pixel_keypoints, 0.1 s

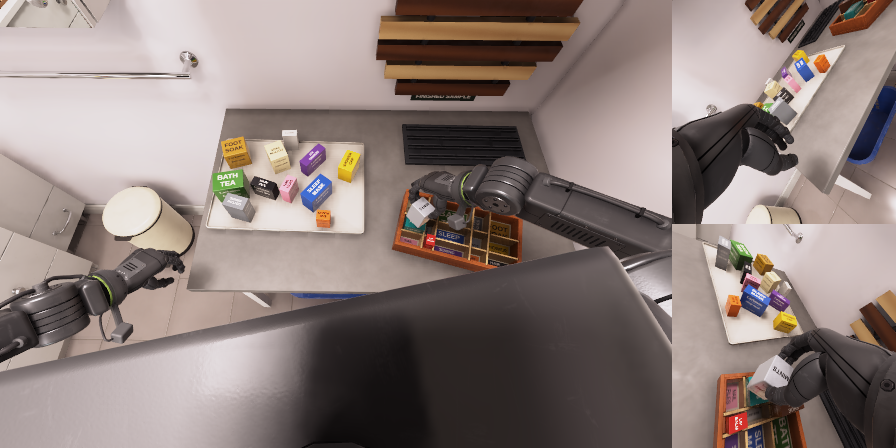R 191 -38 636, -2 47 88, -58 -72 37, 36, tips 13 14 104, 20 63 105, 6 64 105, -9 35 48, -18 35 43. L -332 103 597, 4 32 95, -44 86 -27, 12, tips 13 -26 105, 20 -52 105, 6 -51 105, -9 -34 56, -18 -33 50. Base. Head -12 66. Camera 728, 0 -41 -91

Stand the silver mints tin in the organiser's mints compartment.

R648429490624493492615468489t501515497i499493499m500493498r500501499l501499501 L296556500334582501341565499t500500500i500500500m500500499r500500500l500500500 B500500500 E500500
